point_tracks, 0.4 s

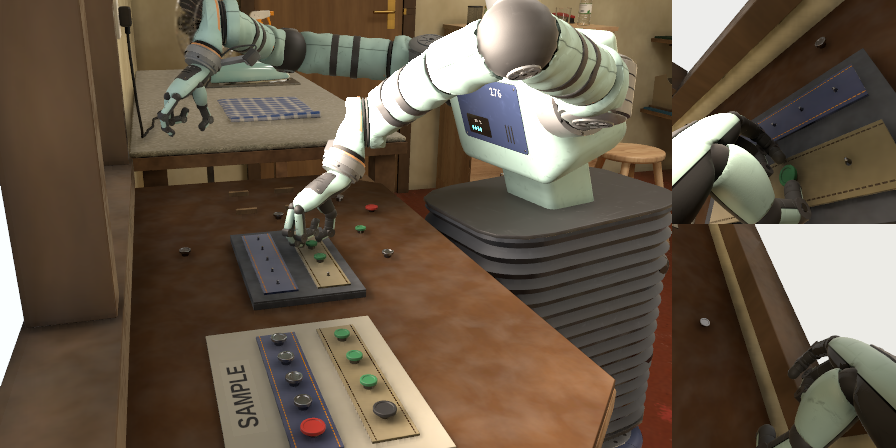R -252 -154 1139, 0 94 34, -65 25 -72, 34, tips 12 8 93, 13 71 94, 6 36 62. L -38 33 1010, 0 94 34, 76 -22 61, 11, tips 14 -23 90, 14 -56 92, 6 -36 60. Base. Camera 406, 0 -94 -34
0: (181.4, 60.1, 1.099)
1: (199.0, 130.0, 1.159)
2: (173.5, 135.0, 1.120)
3: (0.012, 0.008, 0.093)
4: (0.013, 0.071, 0.094)
5: (0.006, 0.036, 0.062)
10: (308.7, 167.5, 0.970)
11: (318.0, 242.3, 1.020)
12: (301.9, 247.3, 1.001)
13: (0.014, -0.023, 0.090)
14: (0.014, -0.056, 0.092)
15: (0.006, -0.036, 0.060)
base: (0.000, 0.000, 0.000)

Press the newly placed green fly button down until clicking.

0: (181.4, 60.1, 1.099)
1: (199.1, 130.0, 1.159)
2: (173.4, 135.0, 1.120)
3: (0.012, 0.007, 0.093)
4: (0.012, 0.072, 0.094)
5: (0.006, 0.036, 0.063)
10: (309.3, 163.9, 0.968)
11: (318.1, 239.2, 1.017)
12: (303.0, 243.8, 0.999)
13: (0.015, -0.025, 0.090)
14: (0.015, -0.054, 0.092)
15: (0.006, -0.036, 0.062)
